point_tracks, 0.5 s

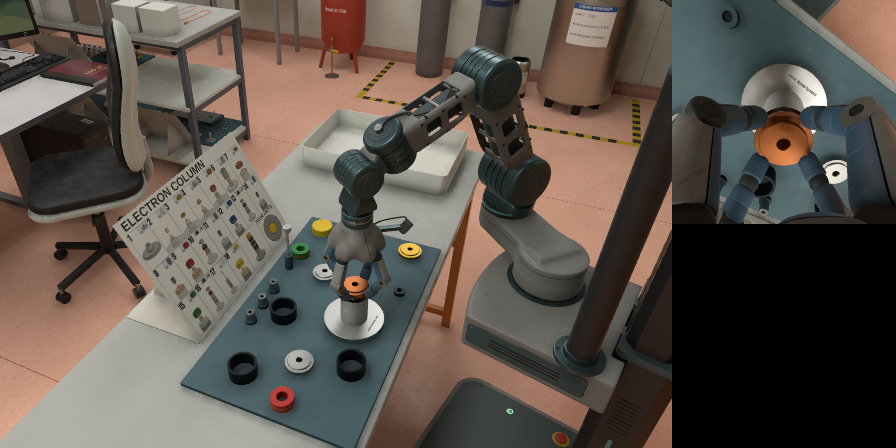R 39 122 1126, 0 80 60, -58 49 -66, 50, tips 0 -35 157, 34 0 157, 0 35 157, -35 0 157. Camera 890, 0 -80 -59
0: (355.6, 236.5, 1.054)
1: (363.6, 273.5, 1.149)
2: (344.5, 292.8, 1.103)
3: (0.000, -0.035, 0.157)
4: (0.034, 0.000, 0.157)
5: (0.000, 0.035, 0.157)
6: (-0.035, 0.000, 0.157)

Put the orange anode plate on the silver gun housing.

0: (355.4, 240.1, 1.060)
1: (361.3, 278.6, 1.150)
2: (346.4, 293.9, 1.113)
3: (0.000, -0.023, 0.153)
4: (0.017, 0.000, 0.151)
5: (0.000, 0.017, 0.151)
6: (-0.018, 0.000, 0.151)
